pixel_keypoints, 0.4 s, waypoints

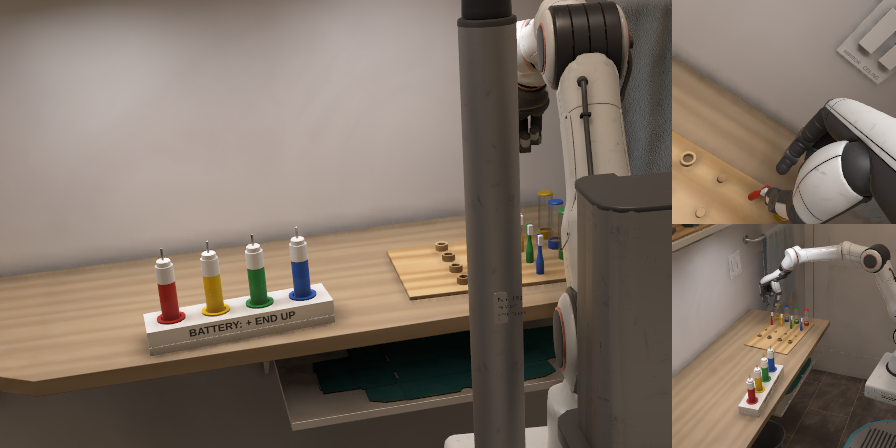R 317 -89 1773, 8 95 31, -10 -30 95, 9, tips 22 45 176, 22 88 178, 9 62 106, -14 57 94, -30 56 84. Camera 639, -8 -95 -31

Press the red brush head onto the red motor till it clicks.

R673350510678447509673439511i499500500m500500500r500500500l500500500
